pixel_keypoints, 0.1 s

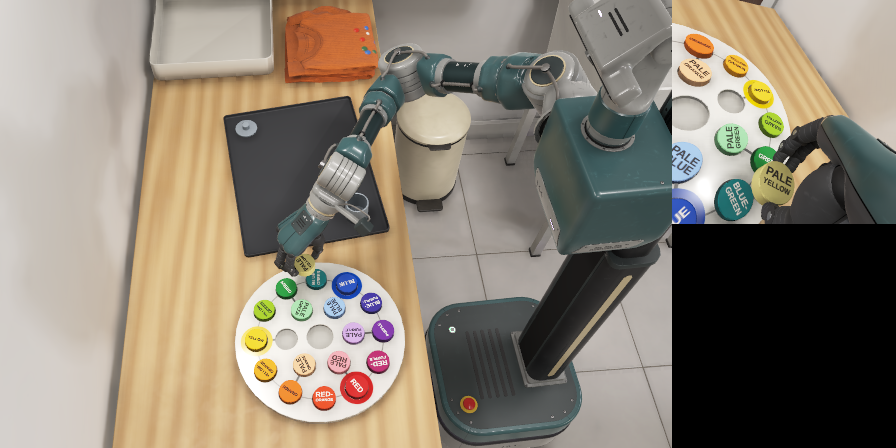R -67 77 1310, 1 53 85, -83 48 -29, 38, tips 15 19 124, 24 72 126, 7 71 125, -10 43 56, -22 42 51. Base. Camera 1232, -1 -54 -84

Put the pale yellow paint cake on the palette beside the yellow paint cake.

R454549477466584478450602479t502513498i499493498m500496499r500500500l500500500
